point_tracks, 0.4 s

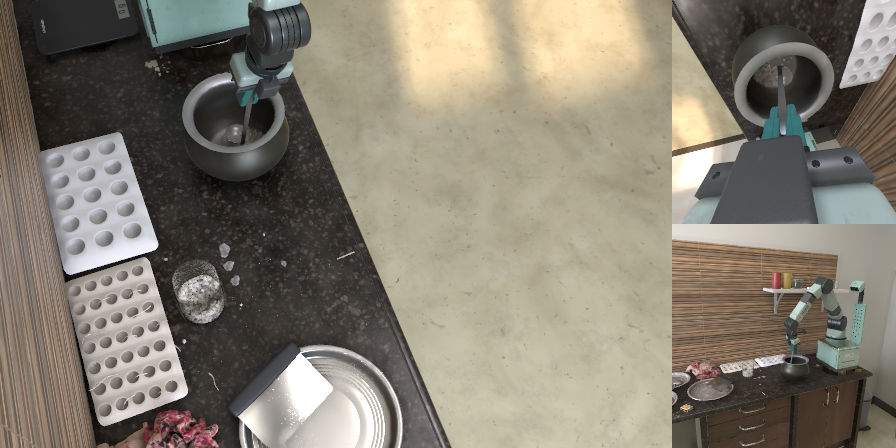R -158 -229 1263, -33 29 90, -87 28 -41, 10. Camera 1204, 4 -49 -87
0: (262.6, 60.7, 1.155)
1: (254.2, 92.4, 1.269)
2: (238.6, 95.9, 1.256)

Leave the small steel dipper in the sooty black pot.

0: (248.7, 74.2, 1.161)
1: (246.0, 103.0, 1.277)
2: (235.7, 107.4, 1.270)
